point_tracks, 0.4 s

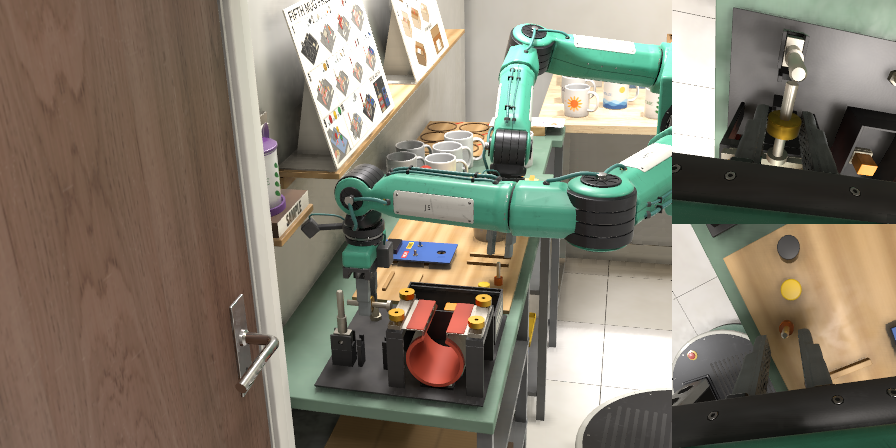R 333 53 1761, -7 98 18, -84 -15 52, 27. L 55 136 1485, 7 92 39, 30 -40 87, 29. Base. Camera 849, -7 -92 -39
0: (504.8, 190.7, 1.740)
1: (509.8, 250.9, 1.749)
2: (488.1, 247.1, 1.773)
10: (363.3, 238.5, 1.438)
11: (370.7, 295.5, 1.506)
12: (363.2, 309.0, 1.464)
base: (0.000, 0.000, 0.000)

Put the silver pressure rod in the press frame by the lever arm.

0: (504.7, 190.7, 1.740)
1: (509.7, 251.0, 1.749)
2: (488.0, 247.2, 1.773)
10: (364.8, 260.9, 1.454)
11: (371.3, 317.6, 1.518)
12: (365.4, 328.8, 1.484)
